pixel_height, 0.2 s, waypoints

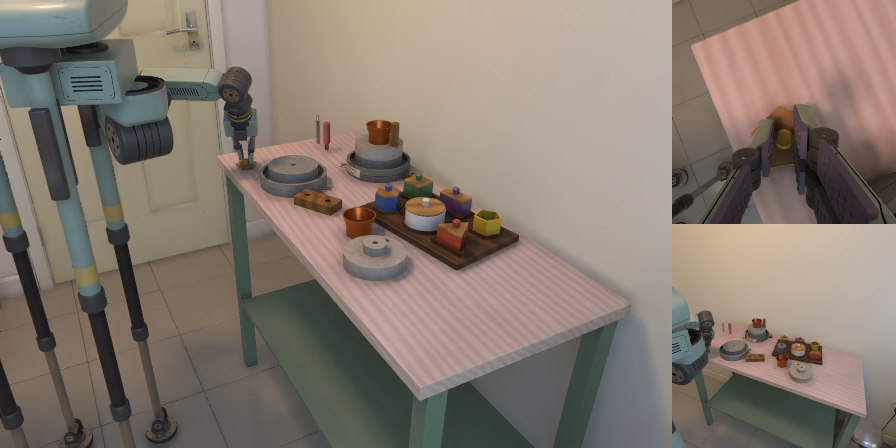R -250 609 1518, -2 90 43, 100 0 5, 14. Base. Camera 650, 0 48 88, 100 0 0

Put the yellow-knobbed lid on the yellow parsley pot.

R245149053500500500491 B500500500
